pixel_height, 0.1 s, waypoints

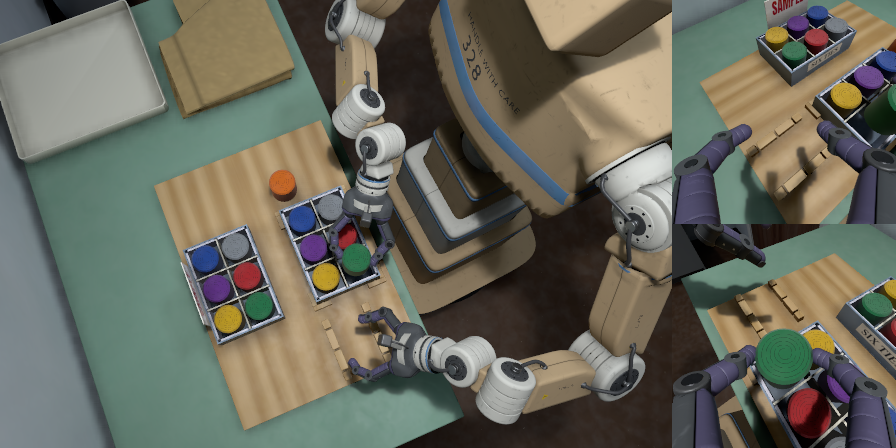R 39 1168 212, -16 69 -71, -98 0 21, 50, tips 0 -33 146, 0 33 146. L 42 1148 48, -69 70 16, 23 0 97, 64, tips 0 41 146, 0 -40 146. Base. Camera 1315, 0 97 23, 100 0 0

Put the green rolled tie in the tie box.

R356257116500500500486t500515497i500480495 L359340167500500500501t500500500i500500500 B500499499
